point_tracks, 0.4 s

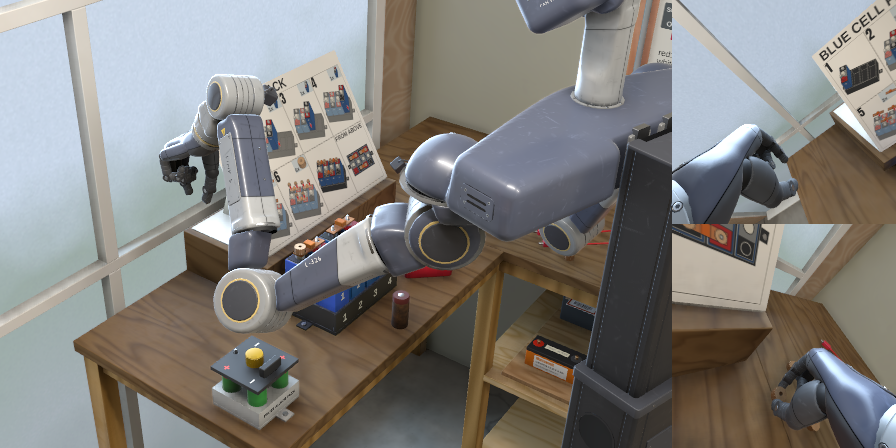R 207 -23 2079, -1 85 52, -4 -52 85, 6, tips 15 32 124, 16 61 126, 7 45 63, -10 43 56, -22 41 51. L -231 -54 1542, -1 85 52, 78 33 -52, 14, tips 15 -26 125, 15 -67 125, 6 -44 74, -10 -40 66, -22 -39 59. Base. Camera 1085, 1 -85 -52
0: (431.1, 165.2, 2.016)
1: (428.3, 215.8, 2.068)
2: (426.8, 209.7, 2.090)
3: (0.015, 0.032, 0.124)
4: (0.016, 0.061, 0.126)
5: (0.007, 0.045, 0.063)
6: (-0.010, 0.043, 0.056)
7: (-0.022, 0.041, 0.051)
10: (191.2, 124.9, 1.480)
11: (203.3, 193.6, 1.534)
12: (188.9, 187.2, 1.551)
13: (0.015, -0.026, 0.125)
14: (0.015, -0.067, 0.125)
15: (0.006, -0.044, 0.074)
16: (-0.010, -0.040, 0.066)
17: (-0.022, -0.039, 0.059)
base: (0.000, 0.000, 0.000)

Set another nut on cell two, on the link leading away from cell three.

0: (430.1, 142.4, 1.978)
1: (427.3, 193.7, 2.032)
2: (425.6, 189.2, 2.049)
3: (0.016, 0.043, 0.121)
4: (0.017, 0.050, 0.122)
6: (-0.010, 0.042, 0.056)
7: (-0.021, 0.041, 0.051)
10: (191.3, 124.8, 1.479)
11: (203.3, 193.6, 1.533)
12: (189.0, 187.2, 1.551)
13: (0.016, -0.026, 0.125)
17: (-0.021, -0.039, 0.059)
